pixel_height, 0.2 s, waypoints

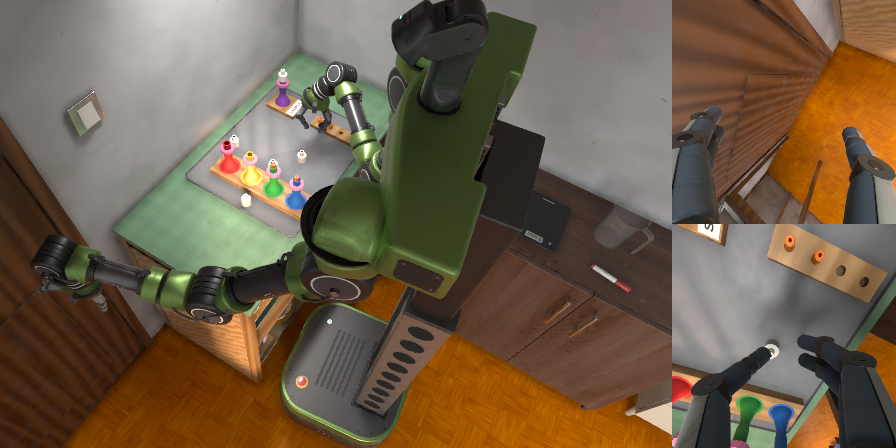R 36 1197 1155, 0 100 -1, 100 0 -7, 29, tips 0 -23 145, 12 23 146, -12 23 146. L -551 1180 498, -47 88 9, 86 48 -17, 126, tips 0 75 145, 12 -74 147, -12 -74 147. Base. Camera 1325, 8 84 54, 100 -9 0

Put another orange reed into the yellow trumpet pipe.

R322119104501499500501t500500500i500501500m500500500 L074296145500500499500 B500500500
